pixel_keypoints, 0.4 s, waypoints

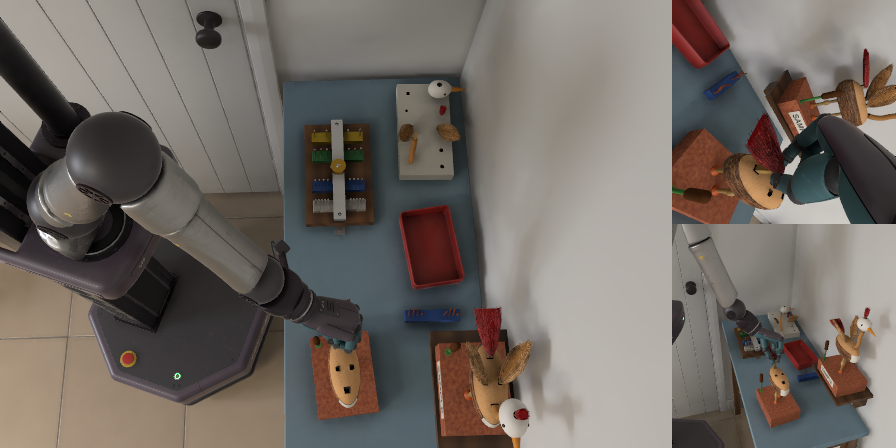R 10 209 1152, 8 71 70, 99 -10 -1, 0, tips 15 38 125, 16 56 125, 7 45 66, -10 42 58, -22 40 54. Base. Camera 2178, 0 -31 -95

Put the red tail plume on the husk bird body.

R500613507498676507511674507t501506498i501494498m500500500r500500499l500500500 B500500500
